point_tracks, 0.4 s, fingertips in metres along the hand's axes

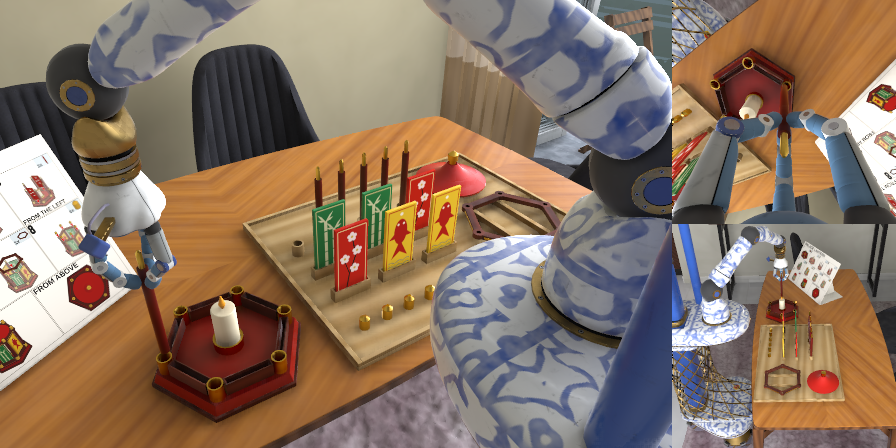R -242 67 659, 1 82 57, -88 -27 40, 7, tips 0 -11 144, 10 6 144, -10 6 145. Base. Camera 1366, -1 -82 -57
0: (120.2, 194.7, 0.591)
1: (151.4, 278.8, 0.654)
2: (135.9, 272.3, 0.665)
3 thumb: (0.000, -0.011, 0.144)
4 index: (0.010, 0.006, 0.144)
5 middle: (-0.010, 0.006, 0.145)
base: (0.000, 0.000, 0.000)

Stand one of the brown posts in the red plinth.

0: (120.1, 203.9, 0.594)
1: (155.4, 288.9, 0.654)
2: (130.7, 278.2, 0.671)
3 thumb: (0.000, 0.012, 0.129)
4 index: (-0.021, -0.010, 0.118)
5 middle: (0.020, -0.012, 0.117)
